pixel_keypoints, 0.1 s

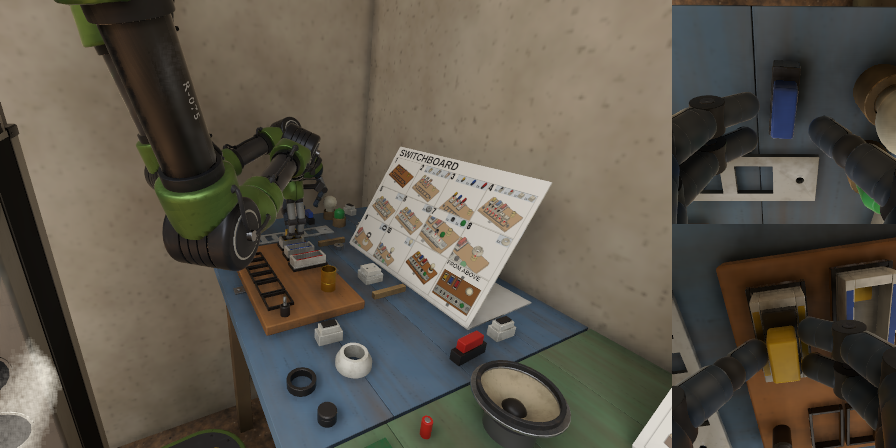R -114 18 887, -2 95 32, 41 30 -86, 17, tips 0 -17 145, 12 16 146, -12 17 146. L -87 -67 1108, -3 93 36, 93 -11 36, 29, tips 0 23 145, 12 -23 146, -12 -23 147. Base. Camera 1226, 3 -93 -36

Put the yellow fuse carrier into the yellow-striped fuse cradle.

R454440500453504504457513497t500496500i500504500m500502501 L472412500480466501464469498t500500500i500500500m500500500 B500500500
